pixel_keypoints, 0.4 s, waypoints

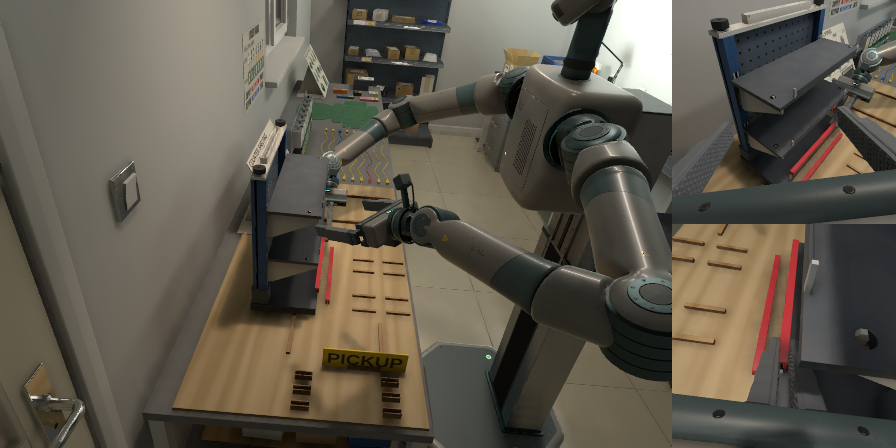R -40 43 1429, -8 95 -31, -100 -9 0, 11. L 21 -14 984, -59 -9 80, 75 -41 51, 128. Base. Camera 861, 7 -85 -53

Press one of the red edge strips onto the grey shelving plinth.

R490469503489522503484522503 L545495500 B500500500
